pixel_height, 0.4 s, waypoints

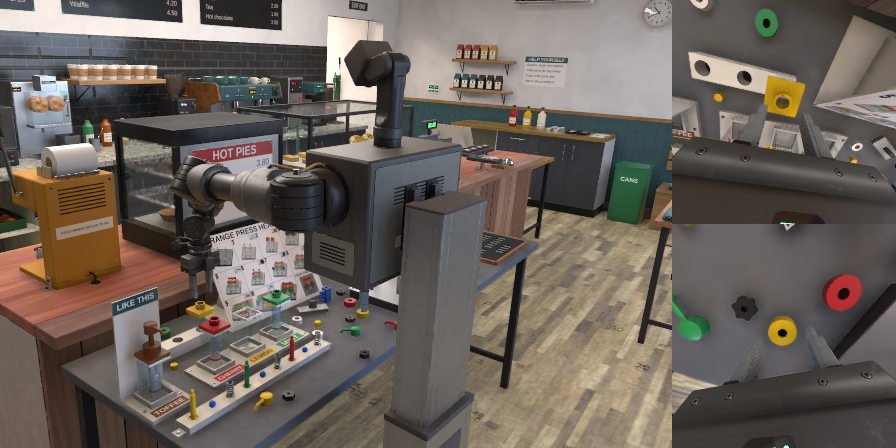R 121 809 1747, 0 100 0, -6 0 100, 58. L -377 692 1545, 0 100 0, 60 0 80, 46. Base. Camera 856, 1 29 96, 100 -3 0

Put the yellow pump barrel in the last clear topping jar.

R363303046 L198293154500500500500 B500500500
